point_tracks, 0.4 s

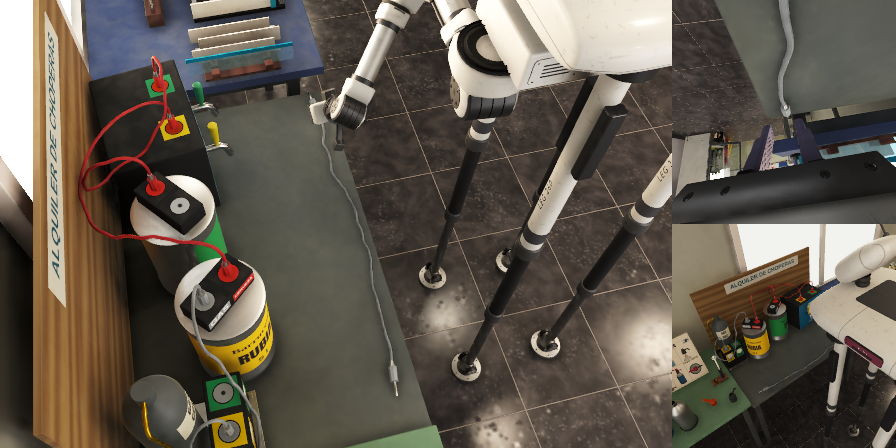R -32 -299 1642, -27 -23 94, -93 32 -19, 30. Base. Camera 1305, 0 -52 -85
0: (335.0, 108.1, 1.529)
1: (331.5, 102.5, 1.646)
2: (313.0, 108.0, 1.637)
base: (0.000, 0.000, 0.000)

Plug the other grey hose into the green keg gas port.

0: (331.6, 104.5, 1.543)
1: (328.4, 99.3, 1.660)
2: (310.0, 104.7, 1.651)
